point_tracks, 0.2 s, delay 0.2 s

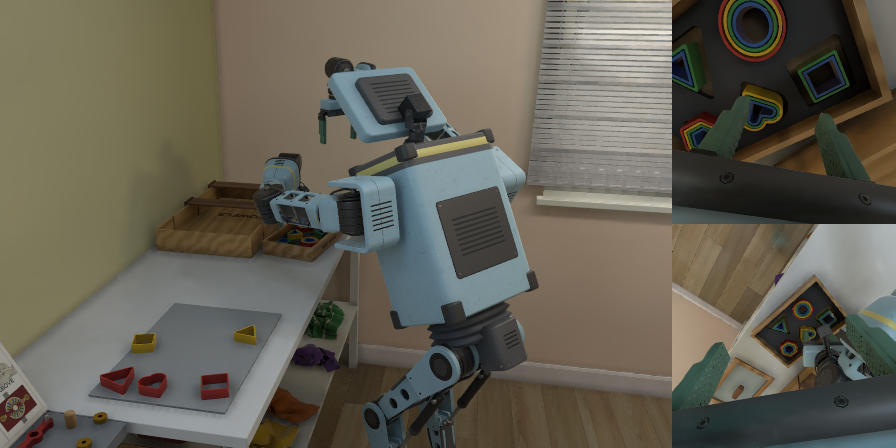R 8 -272 1982, -1 94 35, -79 21 -58, 110. L -157 -8 2189, -1 94 35, -91 14 -40, 62. Base. Camera 841, 1 -94 -35
0: (338.0, 97.8, 1.940)
1: (353.6, 133.8, 2.020)
2: (321.1, 139.1, 1.944)
10: (289.1, 187.6, 2.148)
11: (278.5, 222.5, 2.173)
12: (300.7, 219.2, 2.206)
base: (0.000, 0.000, 0.000)

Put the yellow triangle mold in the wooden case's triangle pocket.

0: (337.8, 97.9, 1.940)
1: (353.4, 133.8, 2.019)
2: (320.9, 139.1, 1.943)
10: (278.1, 193.7, 2.059)
11: (267.3, 229.9, 2.085)
12: (291.0, 226.6, 2.115)
